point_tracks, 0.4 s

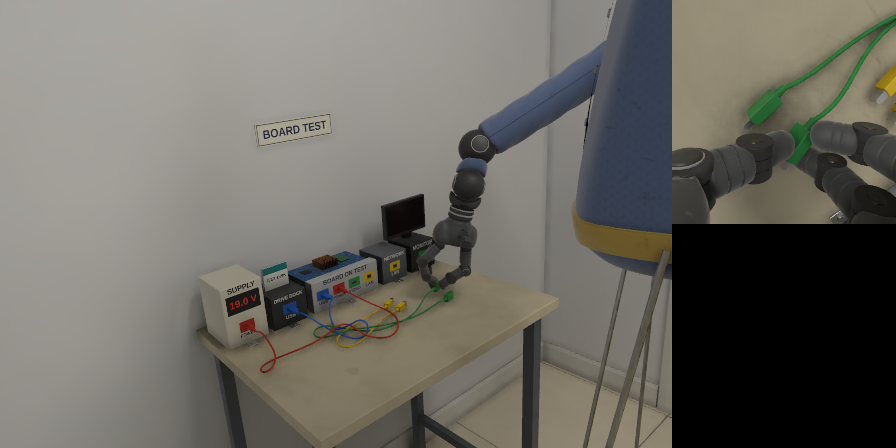R 274 152 1297, -18 94 29, -98 -16 -10, 3, tips 0 -4 171, 15 27 160, -15 18 182. Base. Camera 585, -10 -95 -29
0: (452.7, 238.8, 1.262)
1: (445.4, 282.5, 1.298)
2: (436.7, 281.2, 1.296)
3: (0.000, -0.004, 0.171)
4: (0.015, 0.027, 0.160)
5: (-0.015, 0.018, 0.182)
base: (0.000, 0.000, 0.000)

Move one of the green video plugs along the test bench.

0: (455.2, 236.9, 1.255)
1: (448.9, 282.5, 1.281)
2: (442.7, 282.5, 1.271)
3: (0.000, 0.001, 0.168)
5: (-0.015, 0.003, 0.176)
